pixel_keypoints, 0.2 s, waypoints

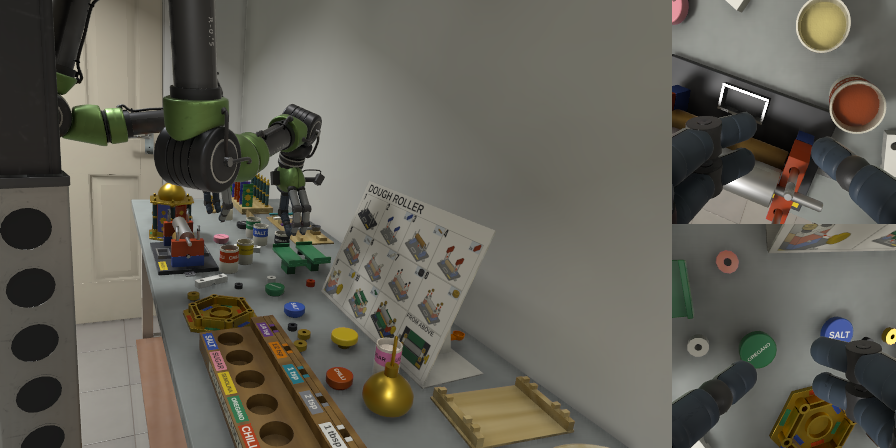R -98 11 1080, 7 100 -3, 51 -6 -86, 31, tips 0 -25 145, 12 24 146, -12 24 146. L -298 -31 1184, -16 88 45, 58 45 -68, 32, tips 0 25 145, 12 -24 147, -12 -24 147. Base. Camera 456, 10 -96 -26

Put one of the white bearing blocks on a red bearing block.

R453428500451506503463505497t500500500i500500500m500500500 L388440462390518451379505457t500500500i500500500m500500500 B500500500
